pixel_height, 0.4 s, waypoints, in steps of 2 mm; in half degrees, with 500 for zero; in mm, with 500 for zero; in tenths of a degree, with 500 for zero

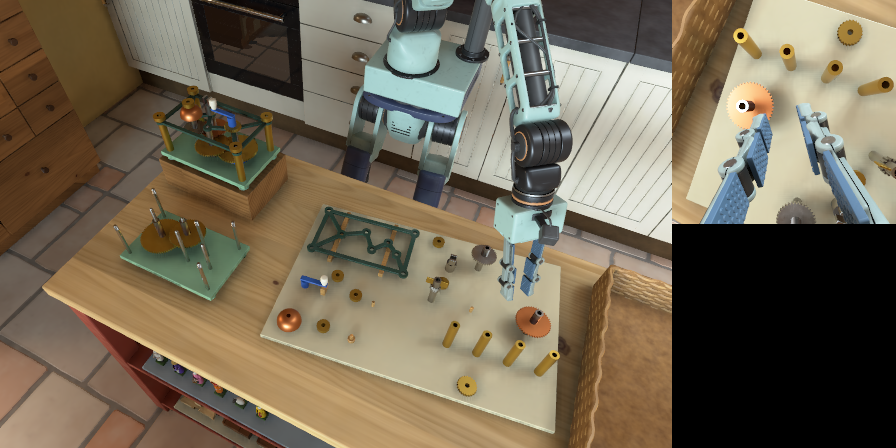R 344 724 449, 10 94 -32, -96 1 -27, 29. Base. Camera 1703, 1 77 63, 100 -1 0

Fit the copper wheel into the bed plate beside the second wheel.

R543302472497490500500 B500500500
